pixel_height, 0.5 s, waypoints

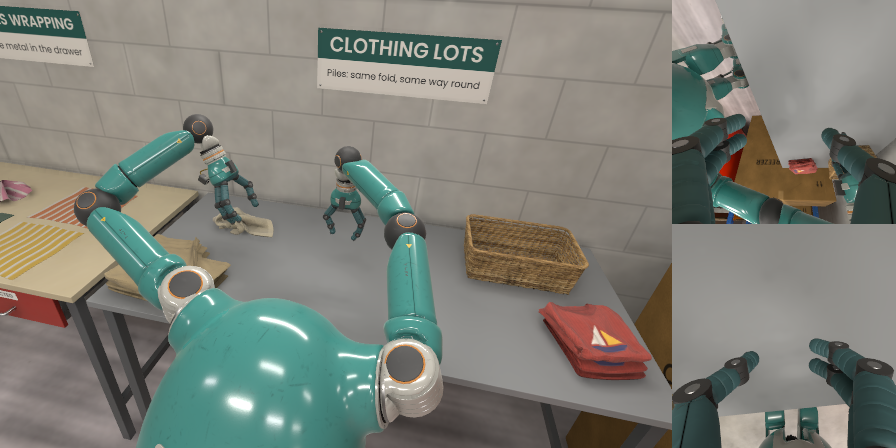R 51 641 1006, 0 100 0, 96 0 -30, 52, tips 0 -35 145, 12 34 147, -12 34 147. L -225 528 922, 46 87 -19, 37 0 93, 79, tips 0 49 145, 12 -47 146, -12 -48 146. Base. Camera 828, 2 52 85, 100 -4 0

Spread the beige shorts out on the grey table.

R343231187500500500501t500500500i500500500m500500500 L243209300500500500501t500500500i500500500m500500500 B494563514
